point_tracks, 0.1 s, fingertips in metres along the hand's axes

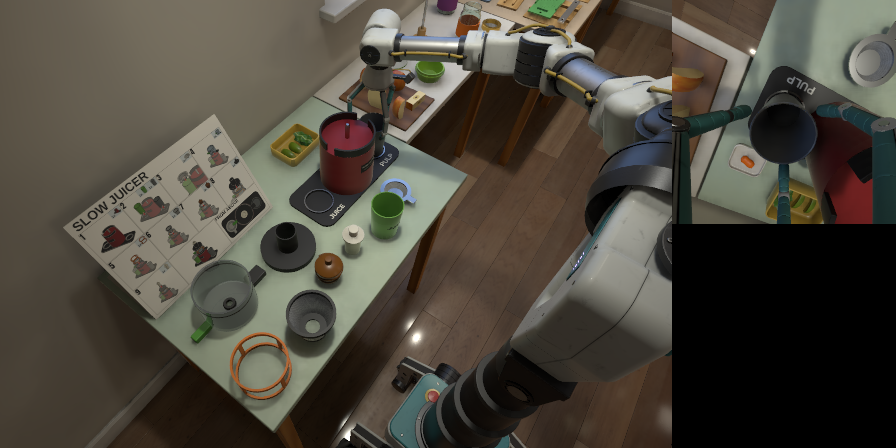R 110 -290 1265, 0 57 82, -65 63 -43, 95, tips 0 -54 199, 46 27 200, -47 27 200. Base. Camera 990, 0 -57 -82
0: (375.9, 89.3, 1.166)
1: (384.7, 113.0, 1.289)
2: (360.5, 133.8, 1.240)
3 thumb: (0.000, -0.054, 0.199)
4 index: (0.046, 0.027, 0.200)
5 middle: (-0.047, 0.027, 0.200)
base: (0.000, 0.000, 0.000)

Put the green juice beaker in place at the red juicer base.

0: (377.1, 76.2, 1.129)
1: (386.0, 101.8, 1.253)
2: (361.3, 123.0, 1.203)
5 middle: (-0.046, 0.027, 0.200)
